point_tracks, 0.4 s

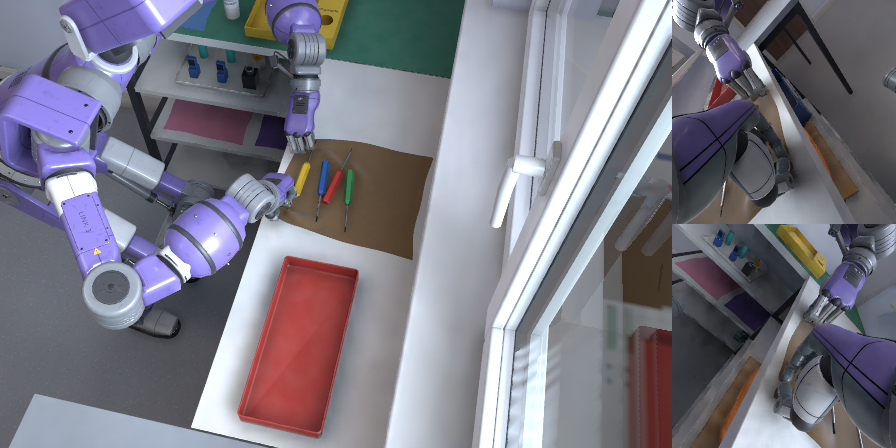R -121 -29 1467, 15 55 82, 22 -83 51, 0, tips 17 38 107, 19 54 107, 6 44 74, -10 40 66. L -76 -174 1563, 13 60 79, 23 -79 56, 0, tips 17 -39 106, 19 -54 107, 7 -44 74, -10 -40 66. Camera 1970, 1 -55 -84
0: (265.5, 175.6, 1.368)
1: (277.3, 213.4, 1.462)
2: (279.7, 205.7, 1.472)
3: (0.017, 0.038, 0.107)
4: (0.019, 0.054, 0.107)
5: (0.006, 0.044, 0.074)
6: (-0.010, 0.040, 0.066)
10: (292.1, 107.7, 1.468)
11: (302.6, 143.1, 1.569)
12: (300.4, 149.6, 1.558)
13: (0.017, -0.039, 0.106)
14: (0.019, -0.054, 0.107)
15: (0.007, -0.044, 0.074)
16: (-0.010, -0.040, 0.066)

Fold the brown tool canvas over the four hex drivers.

0: (260.8, 171.2, 1.360)
1: (272.8, 209.7, 1.453)
2: (275.3, 201.8, 1.464)
3: (0.018, 0.044, 0.104)
4: (0.020, 0.050, 0.106)
5: (0.006, 0.044, 0.072)
6: (-0.010, 0.040, 0.064)
10: (287.8, 103.0, 1.458)
11: (298.7, 138.9, 1.559)
12: (296.4, 145.3, 1.548)
13: (0.018, -0.044, 0.104)
14: (0.020, -0.049, 0.105)
15: (0.007, -0.044, 0.072)
16: (-0.010, -0.040, 0.065)
